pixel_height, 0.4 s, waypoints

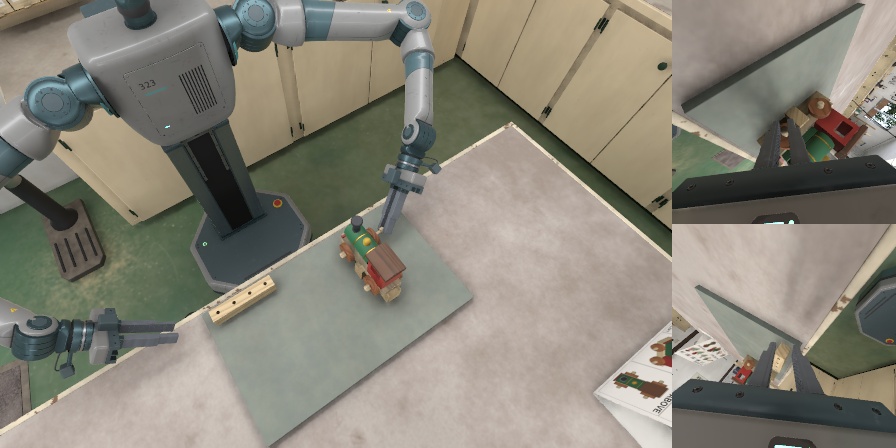R -424 933 200, 75 64 17, -52 41 75, 30. L 110 940 480, -33 59 -74, 46 -59 -67, 14. Base. Camera 1008, -2 88 47, 100 3 0

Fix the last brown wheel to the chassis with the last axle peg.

R170331076 L381229069499500501486 B500500500
